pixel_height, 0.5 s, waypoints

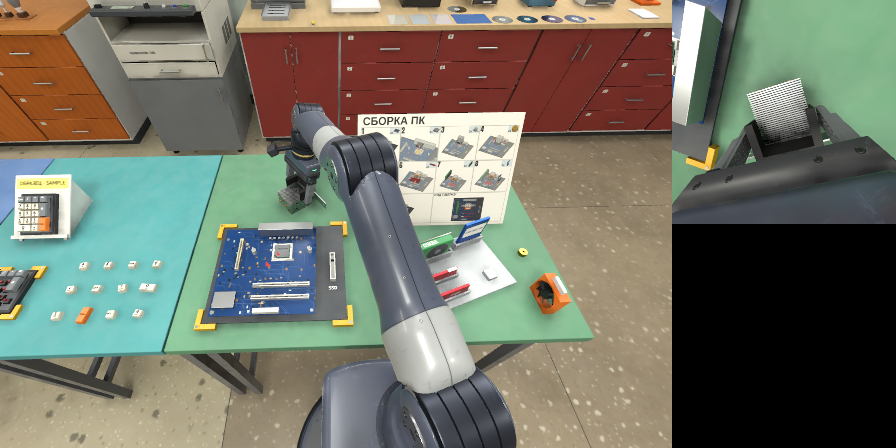R -110 644 629, -19 97 -15, -60 1 80, 90. Base. Head 0 52. Camera 688, 0 79 61, 100 0 0

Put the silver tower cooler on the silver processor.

R288193047540500447500 B500500500
